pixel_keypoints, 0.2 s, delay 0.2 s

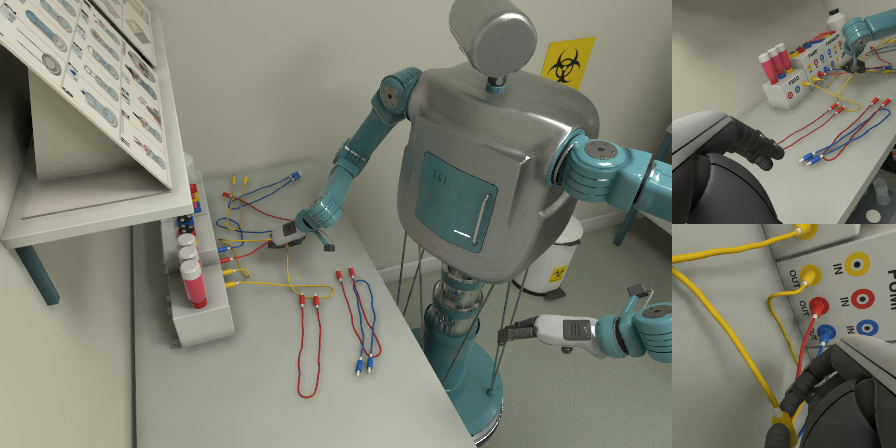R -143 61 1385, -8 32 94, -98 15 -13, 2, tips 18 34 106, 19 58 108, 7 45 63. L 363 215 879, -9 48 88, 98 20 -1, 96, tips 15 12 123, 21 -106 124, 4 -106 125. Base. Camera 978, 0 -77 -64

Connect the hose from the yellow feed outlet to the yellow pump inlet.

R441501468434525465431530462t502515492i503485491m500500500 L730645500 B500500500
